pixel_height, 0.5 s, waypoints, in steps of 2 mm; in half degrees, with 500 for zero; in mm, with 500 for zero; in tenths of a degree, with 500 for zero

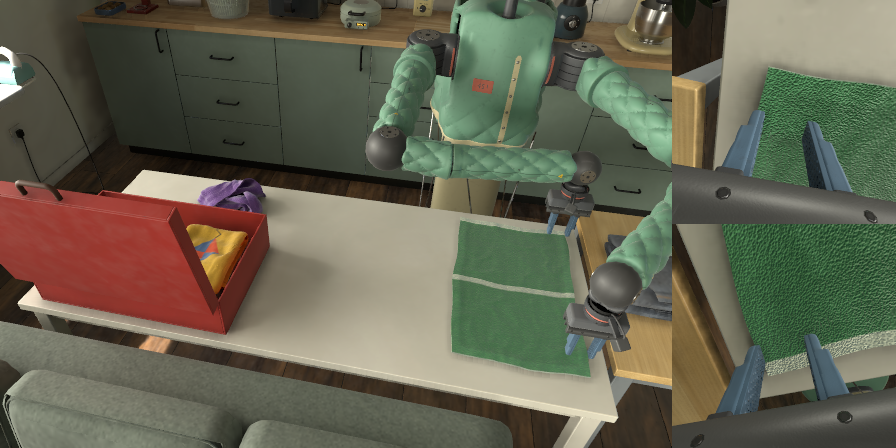R 636 901 1073, 0 100 0, -98 0 21, 38. L 541 901 664, 0 100 0, -98 0 21, 36. Base. Camera 1739, 0 64 77, 100 -1 0

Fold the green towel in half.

R556235408500500500500 L576356408500500500500 B500500500
